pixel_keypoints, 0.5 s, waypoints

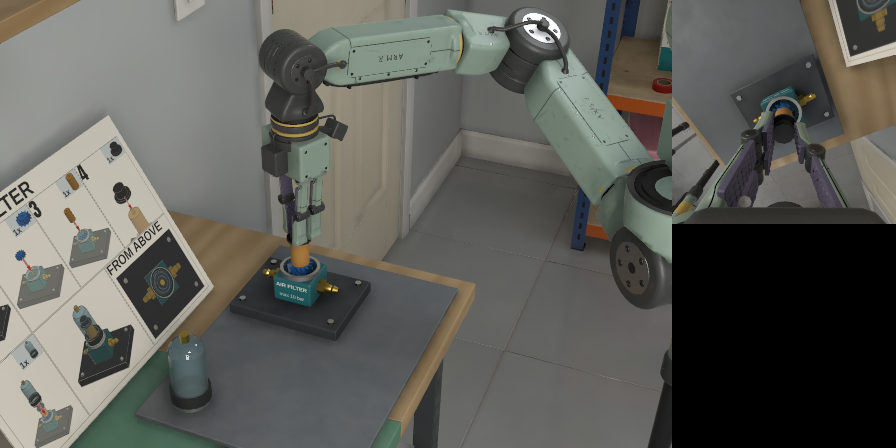R -53 1 1380, 1 84 54, -66 -40 63, 23. Base. Camera 890, -1 -84 -54

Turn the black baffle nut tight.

R459387500478510499446489501 B500500500
